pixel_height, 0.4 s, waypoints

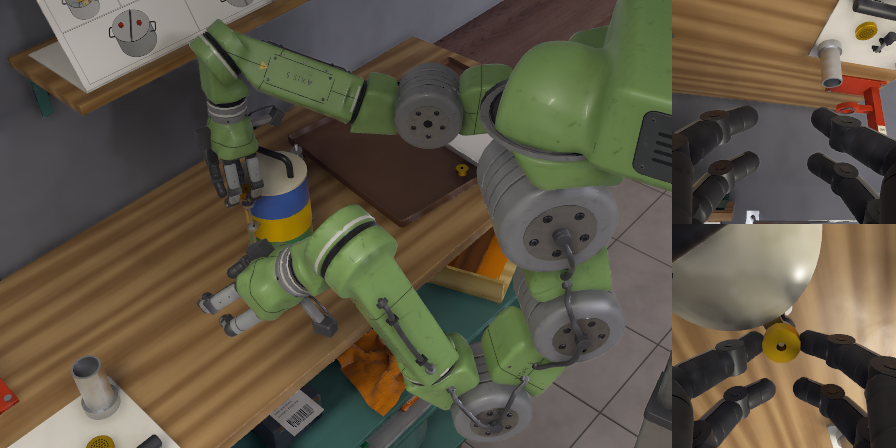R -214 809 988, -6 100 -4, 50 0 -87, 21, tips 18 -20 146, 18 17 145, -18 14 144, -18 -14 144. L -176 721 676, -63 67 41, -54 0 -84, 35, tips 18 26 147, 18 -26 146, -18 -26 146, -18 26 146. Base. Camera 997, -4 67 74, 100 6 0

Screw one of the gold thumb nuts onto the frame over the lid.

R234189188499541500484t500510497i500489497m500492498r500508498 L231295276500500500501t500501500i500500501m500500501r500500501 B500500500
